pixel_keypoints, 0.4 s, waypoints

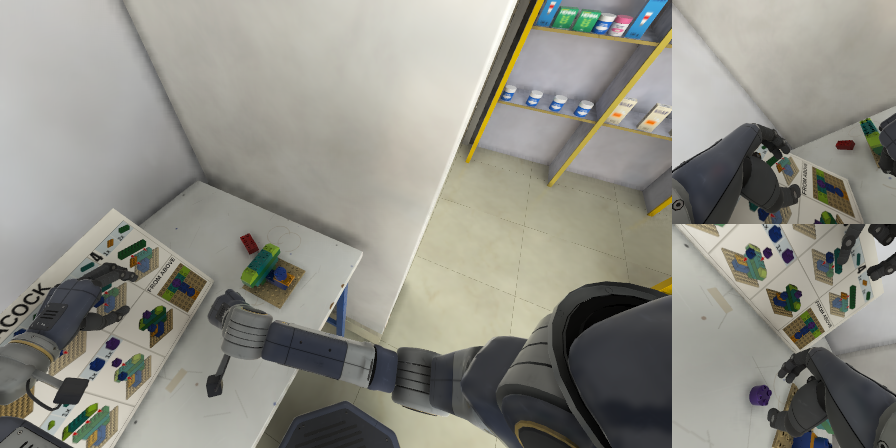R -226 227 659, 13 36 92, -92 -31 25, 45, tips 15 17 124, 24 77 126, 6 77 125, -10 40 66, -22 40 59. L -406 134 530, 5 8 100, -7 99 -7, 45, tips 15 -17 124, 23 -77 125, 6 -77 125, -10 -40 66, -21 -39 60. Base. Head -15 50. Camera 710, 0 -64 -77

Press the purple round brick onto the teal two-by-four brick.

R380637506416649506396634503t501500500i500500500m500500500r500500500l500500500 L224624500287630499292575500t499500500i500500500m500500500r500499499l500500500 B500500500 E501500
